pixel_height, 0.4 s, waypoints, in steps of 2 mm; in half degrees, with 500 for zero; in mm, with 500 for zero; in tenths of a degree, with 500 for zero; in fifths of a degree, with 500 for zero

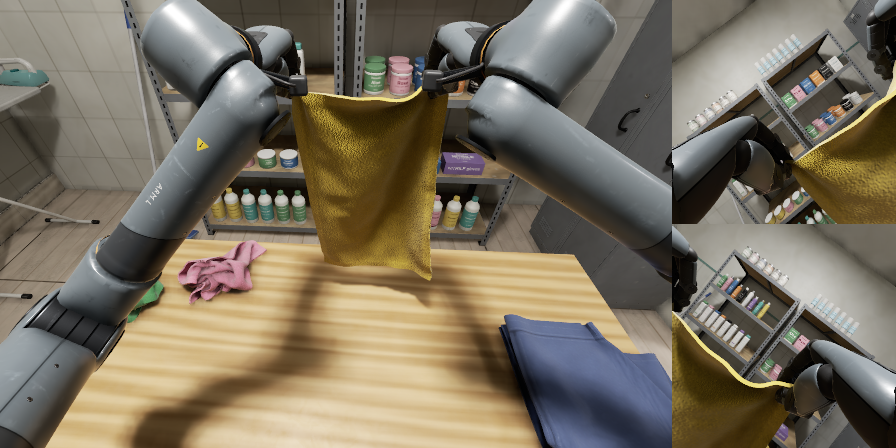R 149 172 499, -6 82 57, -6 -58 82, 0, tips 17 44 122, 24 57 125, 6 55 124, -13 50 121. L -74 179 514, 11 82 56, -15 58 -80, 0, tips 16 -45 121, 24 -56 124, 6 -55 123, -13 -51 121. Base. Head 0 42. Camera 1507, 0 67 74, 100 0 0

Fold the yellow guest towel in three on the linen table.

R433087668500500500500t504523489i499482492m500492497r500500500 L288089664500500500500t503480490i499516493m500505498r500499500 B500500500
